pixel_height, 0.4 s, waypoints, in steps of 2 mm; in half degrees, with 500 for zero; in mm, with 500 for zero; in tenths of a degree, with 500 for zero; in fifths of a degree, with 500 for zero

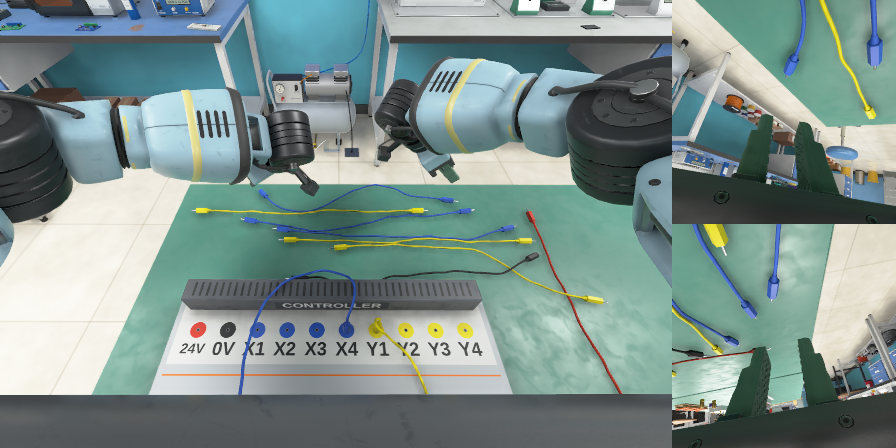R 249 411 480, 66 74 9, -10 -3 99, 26. L -164 410 479, -45 73 51, -71 5 -70, 21. Base. Head 0 51. Camera 1361, 0 78 63, 100 0 0

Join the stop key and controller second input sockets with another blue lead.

R441190445497496490500 L265189445503506511500 B500500500
